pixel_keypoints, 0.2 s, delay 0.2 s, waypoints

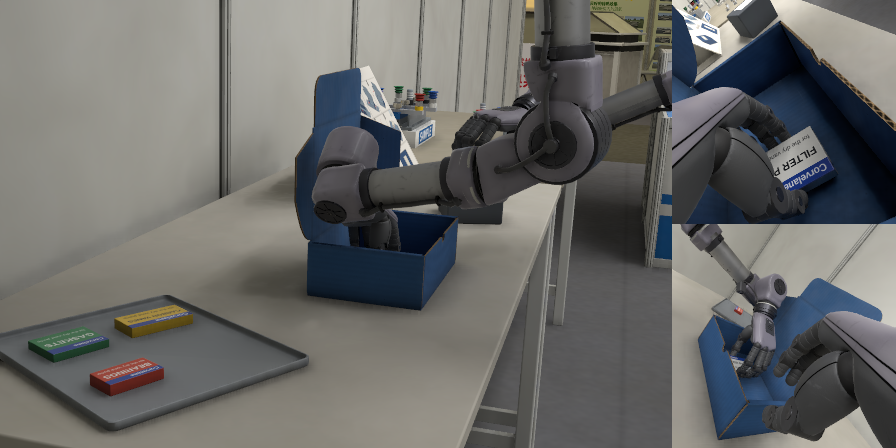R 242 -88 1510, -43 90 -9, -68 -38 -63, 31, tips 15 24 125, 23 70 126, 5 69 126, -13 69 122, -33 71 110. L 70 77 1371, 5 97 23, -28 24 -93, 50, tips 14 -17 124, 24 -81 126, 5 -82 126, -14 -83 122, -34 -77 109. Base. Camera 1242, 3 -97 -24

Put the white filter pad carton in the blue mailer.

R673323500t500500500i500500500m500499500r500500500l500501499 L542459500538586498550565502t500501500i500499500m500499500r500499500l500499500 B500499501
